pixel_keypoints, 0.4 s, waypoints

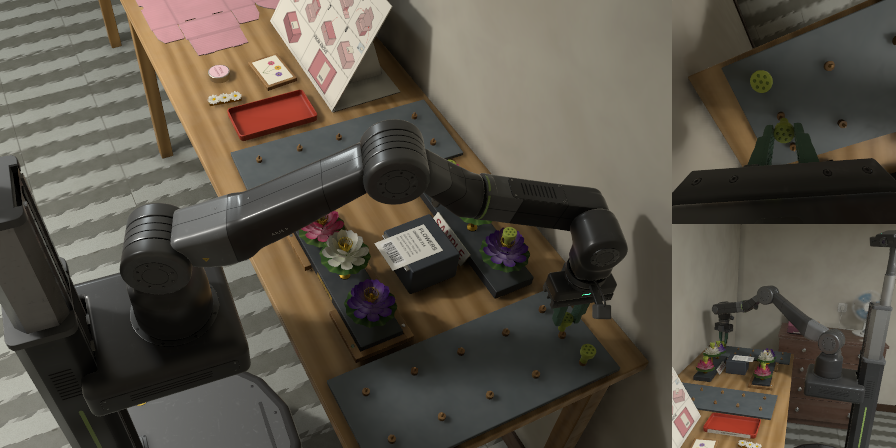R 428 173 1417, -1 65 76, -99 13 -12, 25. Base. Camera 2060, 0 -65 -76

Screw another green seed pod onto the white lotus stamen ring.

R668516486663571489650584484 B500500500
